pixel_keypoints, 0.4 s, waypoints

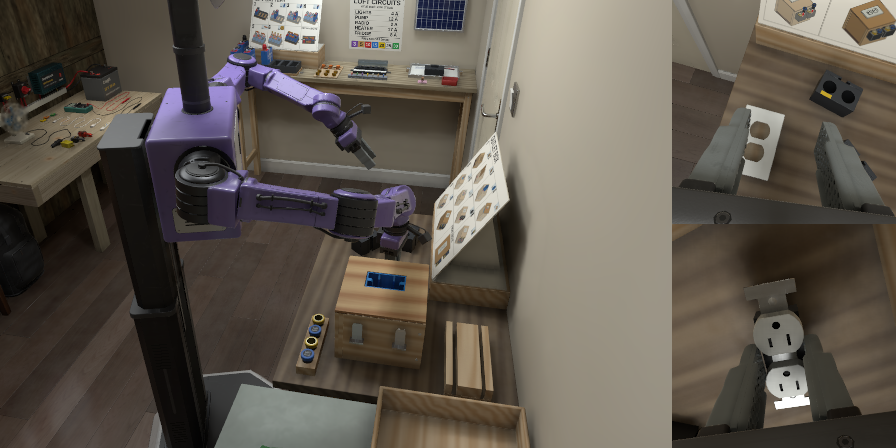R 155 120 1458, -1 84 54, -40 49 -77, 32. L 104 -196 1614, 63 68 38, -7 54 -84, 51. Base. Camera 934, 1 -84 -54

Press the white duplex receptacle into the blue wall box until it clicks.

R560481477556534471557541486 L508360500 B500500500
